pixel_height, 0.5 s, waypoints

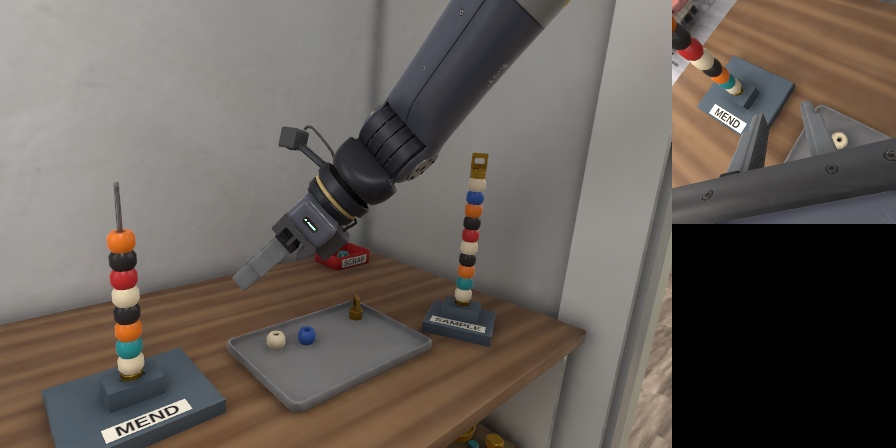R -90 178 471, -71 70 8, 11 0 99, 35. Base. Camera 314, 1 24 97, 100 -4 0

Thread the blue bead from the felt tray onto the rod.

R307308056500508499500 B500500500
